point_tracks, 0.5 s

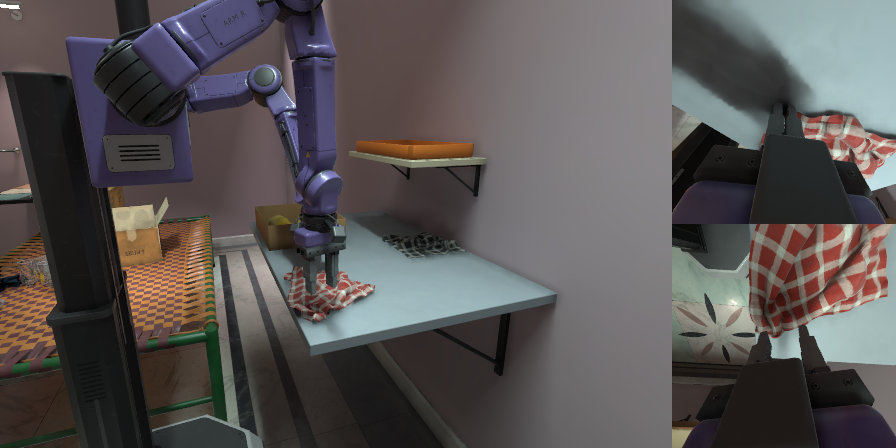R -31 125 761, 1 96 26, 81 -16 56, 41. L -63 121 1004, 1 97 26, 82 14 -56, 7. Base. Camera 1191, -1 -97 -26
0: (319.1, 227.8, 0.729)
1: (307.9, 286.1, 0.744)
2: (332.1, 278.8, 0.778)
10: (311.5, 224.8, 0.973)
11: (316.3, 267.3, 0.996)
12: (308.8, 265.3, 1.011)
base: (0.000, 0.000, 0.000)

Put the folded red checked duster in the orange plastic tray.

0: (332.1, 217.9, 0.750)
1: (318.4, 272.4, 0.777)
2: (346.1, 270.3, 0.788)
10: (311.7, 225.9, 0.973)
11: (316.6, 268.4, 0.997)
12: (308.9, 266.3, 1.012)
